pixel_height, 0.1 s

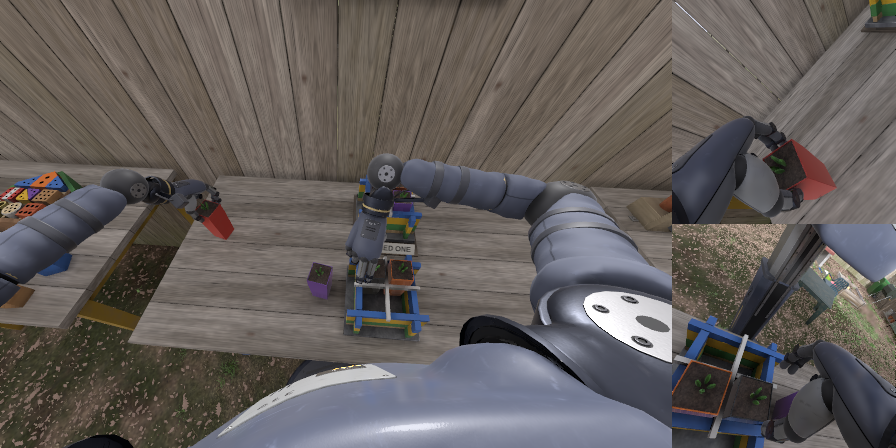R 80 500 239, 1 100 0, -34 0 -94, 70, tips 14 4 125, 23 89 125, 7 89 125, -10 42 62, -22 40 56. L -384 526 424, 0 100 1, -33 1 -94, 51, tips 15 -13 124, 23 -79 125, 6 -79 125, -10 -43 56, -22 -42 51. Base. Camera 701, 0 82 58, 100 0 0

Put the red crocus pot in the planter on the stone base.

R358261205500531501501t501501500i500500500m500500500r500500501l500500502 L220215181499521500485t501482497i499510499m500510498r500500500l500500500 B500500500
